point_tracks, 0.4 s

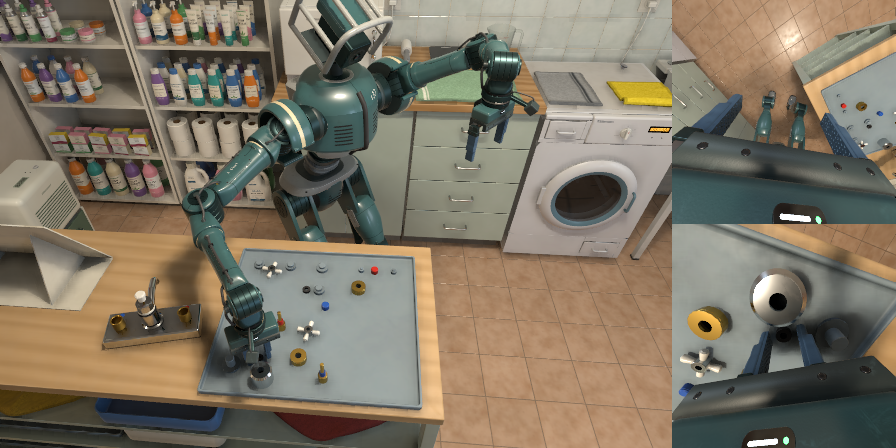R -183 310 1081, 2 73 68, -91 29 -29, 36. L 374 -194 1156, 2 74 68, -75 46 -48, 110. Base. Camera 1837, -2 -74 -68
0: (249.9, 325.5, 0.999)
1: (268.6, 350.7, 1.089)
2: (245.9, 359.6, 1.073)
10: (493.8, 102.0, 1.075)
11: (467.8, 155.7, 1.125)
12: (498.7, 136.2, 1.187)
base: (0.000, 0.000, 0.000)

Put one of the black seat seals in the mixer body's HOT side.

0: (249.8, 325.4, 0.999)
1: (264.9, 352.0, 1.086)
2: (249.6, 358.0, 1.076)
